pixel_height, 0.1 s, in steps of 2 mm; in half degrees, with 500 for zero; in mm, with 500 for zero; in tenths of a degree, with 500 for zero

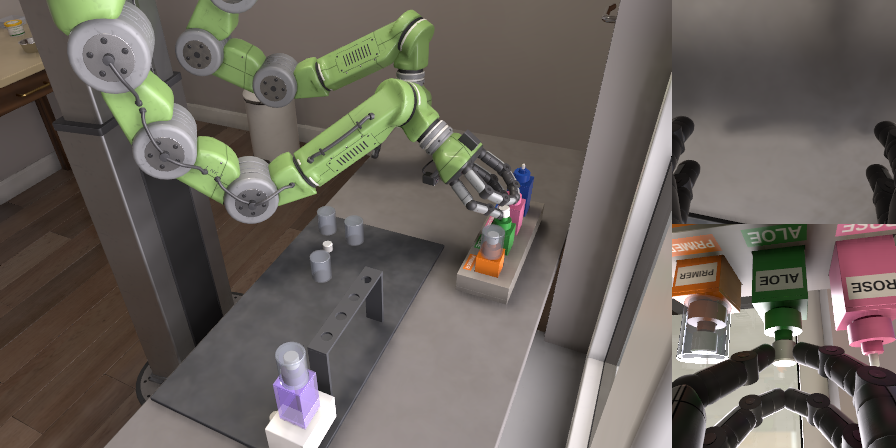R 256 566 802, 69 56 -46, 57 -1 82, 11, tips 18 -13 146, 18 14 146, -18 5 143, -18 -5 143. L 123 635 1120, -3 99 -17, 99 0 -17, 126, tips 18 74 147, 18 -74 147, -18 -74 147, -18 74 147. Base. Camera 1453, -4 59 80, 100 6 0

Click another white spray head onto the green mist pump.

R506201445500500501490t501517492i500475488m500483491r500517491 L408150409 B500500500
